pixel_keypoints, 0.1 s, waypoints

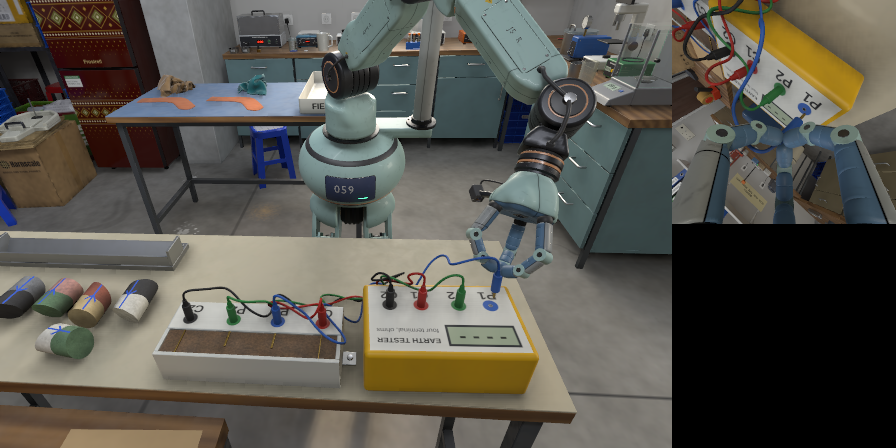R 231 72 553, -37 93 -2, 93 37 2, 3, tips 0 -10 132, 6 4 130, -10 6 132. Base. Camera 516, -3 -83 -56

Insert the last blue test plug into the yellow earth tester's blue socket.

R692466505653575502665583503t500502498i500500501m502498499 B501501500
